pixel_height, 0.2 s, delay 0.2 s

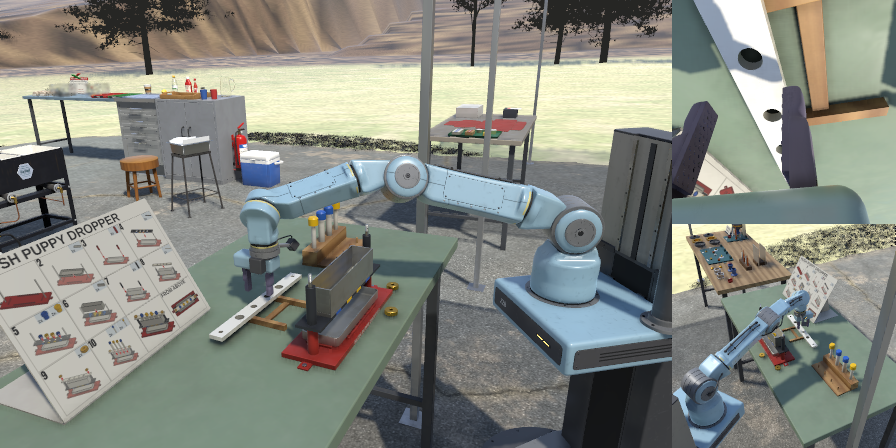R -171 542 1088, 0 100 0, 90 0 -43, 49. Camera 596, -1 33 94, 100 2 0

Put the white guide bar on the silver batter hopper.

R266297036501500499500
